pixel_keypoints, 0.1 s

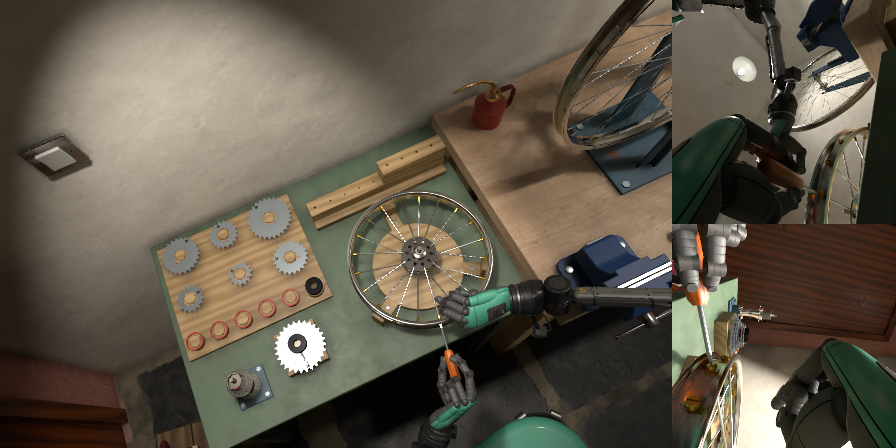R 219 156 1038, -71 -26 66, -67 56 -50, 0, tips 21 44 80, 17 48 125, 6 44 75, -10 40 66, -23 39 60. L 247 297 1075, -19 -97 18, -75 26 61, 11, tips 15 -32 124, 23 -59 126, 6 -58 125, -10 -43 56, -22 -42 50. Base. Camera 1181, -11 -39 -91

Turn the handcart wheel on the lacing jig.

R656644500t500500500i500500500m500500500r500500501l500500500 L628789496609704493618702505t503481493i498514495m500507497r500500500l500500500 B500500500
